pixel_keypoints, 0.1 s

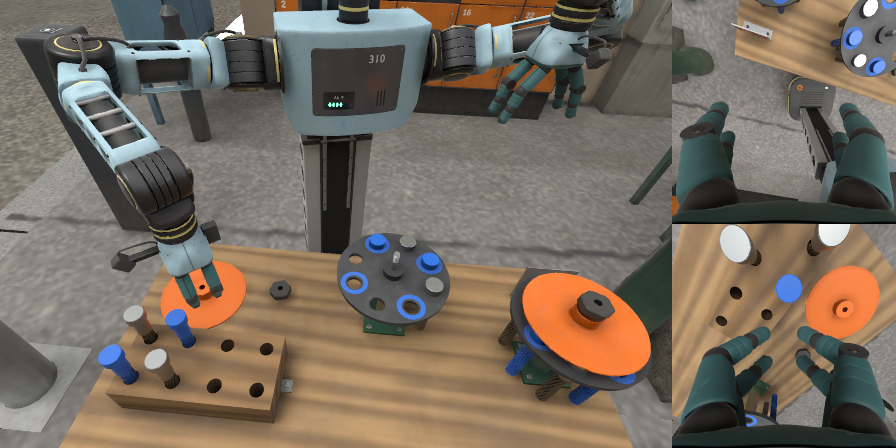R -226 105 587, -1 72 70, -54 -59 60, 27, tips 18 -22 131, 19 22 131, -19 22 131, -19 -21 131. L 354 -207 629, -2 72 69, -98 12 -16, 112, tips 19 66 131, 19 -66 131, -19 -66 131, -19 66 131. Base. Camera 1441, 2 -72 -69

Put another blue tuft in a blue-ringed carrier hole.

R312552502342637499333604504t500500500i500500500m500500500r500500500 L726219500661331500726324500 B500500500
